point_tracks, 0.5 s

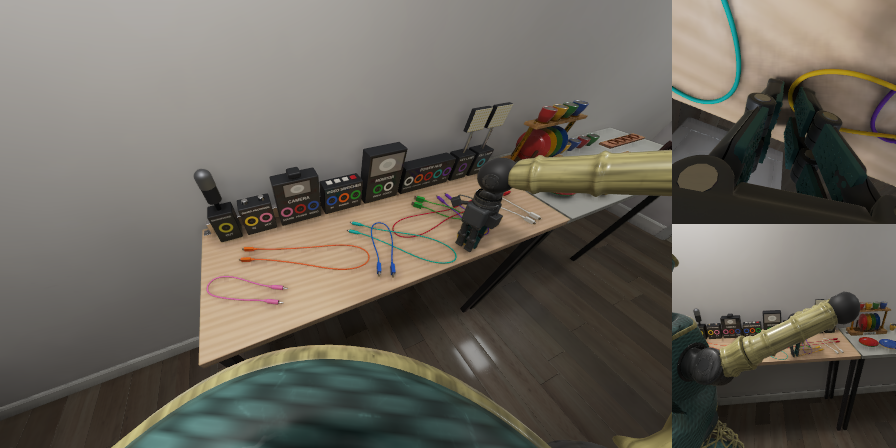R 415 56 707, 5 76 64, 85 -37 37, 14. Base. Head 5 46. Camera 1410, 0 -70 -72
0: (480.5, 210.3, 0.629)
1: (463.0, 242.8, 0.701)
2: (469.8, 238.6, 0.713)
base: (0.000, 0.000, 0.000)
head: (0.079, 0.798)

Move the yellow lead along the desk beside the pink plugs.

0: (480.0, 211.3, 0.631)
1: (464.0, 242.7, 0.705)
2: (468.0, 240.2, 0.712)
